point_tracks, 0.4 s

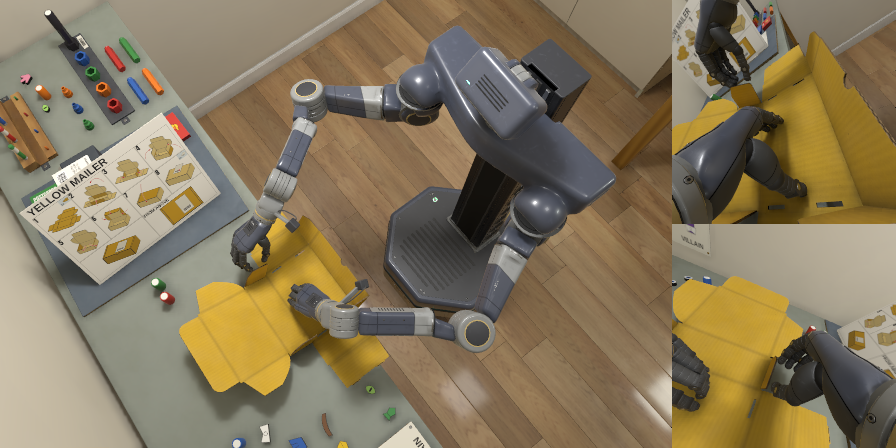R -211 102 1475, 6 66 75, -84 44 -33, 30, tips 15 25 124, 21 69 126, 4 69 125, -13 70 121, -28 72 109. L -53 212 1500, 2 33 94, 76 60 -23, 96, tips 16 11 123, 21 -106 124, 4 -108 125, -13 -107 122, -28 -102 103. Base. Camera 2372, -5 -34 -94
0: (247.3, 231.8, 1.385)
1: (263.5, 257.0, 1.483)
2: (246.9, 265.7, 1.467)
3: (0.015, 0.025, 0.124)
4: (0.021, 0.069, 0.126)
5: (0.004, 0.069, 0.125)
6: (-0.013, 0.070, 0.121)
7: (-0.028, 0.072, 0.109)
10: (312.4, 292.1, 1.387)
11: (331.6, 315.5, 1.487)
12: (299.1, 288.2, 1.514)
13: (0.016, 0.011, 0.123)
14: (0.021, -0.106, 0.124)
15: (0.004, -0.108, 0.125)
16: (-0.013, -0.107, 0.122)
17: (-0.028, -0.102, 0.103)
base: (0.000, 0.000, 0.000)

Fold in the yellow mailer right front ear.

0: (260.4, 213.6, 1.393)
1: (273.9, 240.6, 1.490)
2: (256.9, 249.6, 1.470)
3: (0.015, 0.022, 0.124)
4: (0.021, 0.071, 0.126)
5: (0.004, 0.071, 0.125)
6: (-0.013, 0.072, 0.121)
7: (-0.028, 0.074, 0.109)
10: (311.8, 292.6, 1.396)
11: (331.1, 315.4, 1.495)
12: (301.0, 290.3, 1.523)
13: (0.017, 0.007, 0.124)
14: (0.021, -0.105, 0.124)
15: (0.004, -0.100, 0.127)
16: (-0.012, -0.107, 0.122)
17: (-0.028, -0.104, 0.102)
